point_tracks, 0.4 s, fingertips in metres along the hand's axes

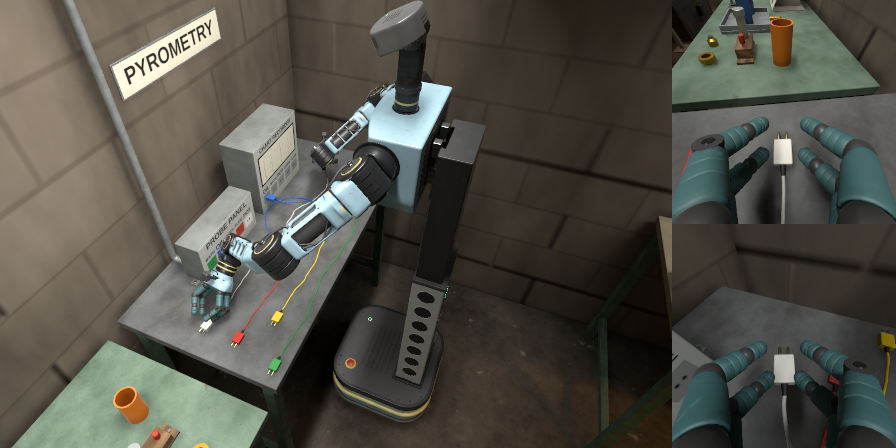R -44 -277 1771, 2 -15 99, 100 1 -2, 33, tips 19 -25 131, 19 24 131, -19 18 131, -19 -17 131. L -389 268 1279, -41 91 -10, -86 -35 37, 31, tips 19 24 130, 19 -23 130, -19 -24 130, -19 23 130. Base. Camera 1988, -1 -71 -70
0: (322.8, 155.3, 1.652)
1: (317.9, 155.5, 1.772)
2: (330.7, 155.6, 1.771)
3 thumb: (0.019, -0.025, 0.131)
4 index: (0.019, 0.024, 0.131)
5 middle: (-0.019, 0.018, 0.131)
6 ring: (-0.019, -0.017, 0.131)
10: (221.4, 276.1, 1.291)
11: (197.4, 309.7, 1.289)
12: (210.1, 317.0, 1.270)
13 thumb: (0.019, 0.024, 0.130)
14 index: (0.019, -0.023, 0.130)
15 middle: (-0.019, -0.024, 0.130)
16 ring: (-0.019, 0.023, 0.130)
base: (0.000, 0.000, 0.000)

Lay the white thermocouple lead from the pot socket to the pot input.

0: (322.8, 155.3, 1.652)
1: (317.9, 155.4, 1.772)
2: (330.7, 155.6, 1.771)
3 thumb: (0.019, -0.024, 0.131)
5 middle: (-0.019, -0.005, 0.121)
6 ring: (-0.019, 0.006, 0.121)
10: (222.8, 280.7, 1.308)
11: (199.2, 314.1, 1.305)
12: (212.7, 321.4, 1.286)
13 thumb: (0.019, 0.024, 0.132)
14 index: (0.019, -0.025, 0.131)
15 middle: (-0.019, -0.025, 0.131)
16 ring: (-0.019, 0.024, 0.131)
